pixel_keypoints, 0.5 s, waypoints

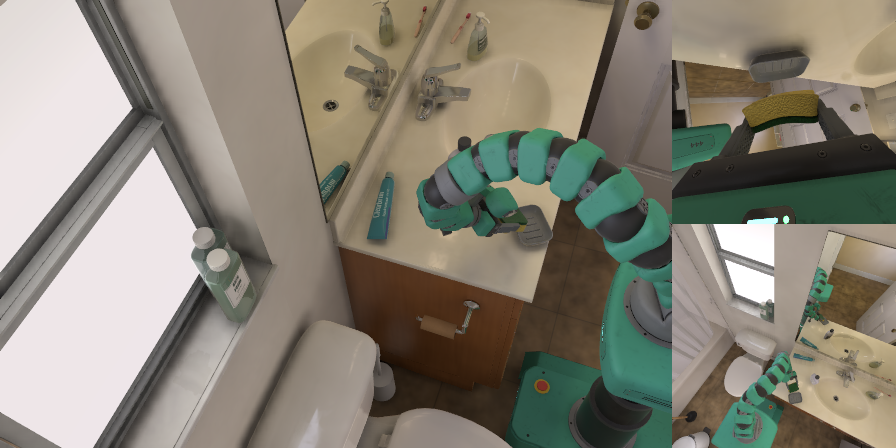R 425 -24 1552, 82 1 57, -38 -74 56, 78. Camera 1759, -12 -57 -81

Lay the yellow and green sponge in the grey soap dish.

R647466521688498514675457512
